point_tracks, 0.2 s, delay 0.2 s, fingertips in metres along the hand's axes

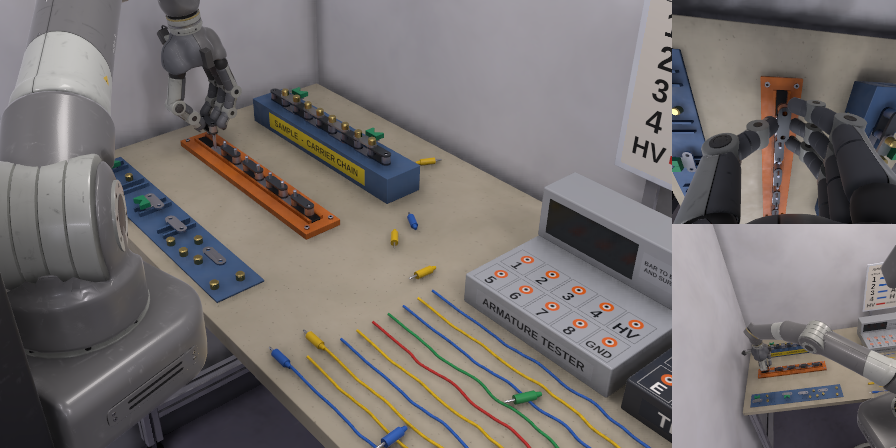R -243 -203 1558, 11 79 60, 78 -44 44, 13, tips 0 -19 176, 30 13 177, 0 17 178, -30 13 177. Camera 1557, -3 -83 -55
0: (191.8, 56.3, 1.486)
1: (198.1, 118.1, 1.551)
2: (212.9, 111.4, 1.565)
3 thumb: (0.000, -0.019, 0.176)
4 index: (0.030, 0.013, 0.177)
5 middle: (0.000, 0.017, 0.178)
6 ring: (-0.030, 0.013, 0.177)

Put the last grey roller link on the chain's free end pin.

0: (192.8, 66.9, 1.497)
1: (202.0, 126.5, 1.564)
2: (211.0, 122.4, 1.573)
3 thumb: (0.000, -0.012, 0.172)
4 index: (0.030, 0.012, 0.176)
5 middle: (0.000, 0.009, 0.175)
6 ring: (-0.030, 0.010, 0.176)
